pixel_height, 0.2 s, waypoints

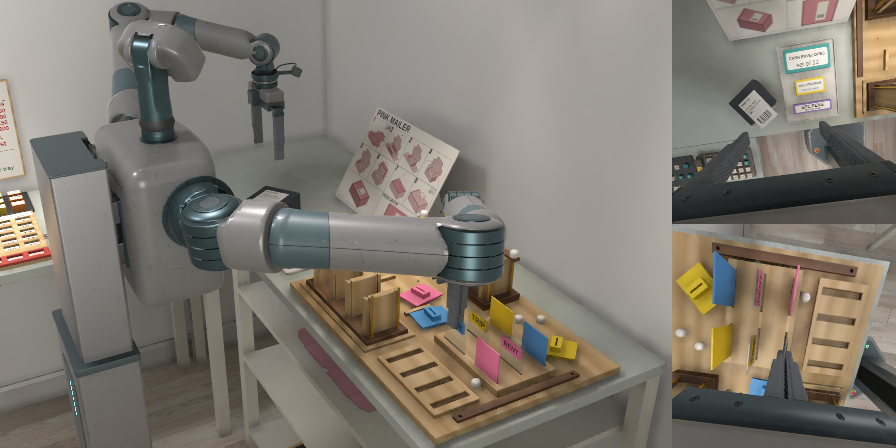R 239 941 1425, 0 100 0, -89 0 -46, 2. L -188 771 2008, 0 100 0, 46 0 -89, 128. Base. Camera 1040, -1 45 89, 100 1 0

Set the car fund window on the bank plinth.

R453301144500500500498 L268146269500500500500 B500500500
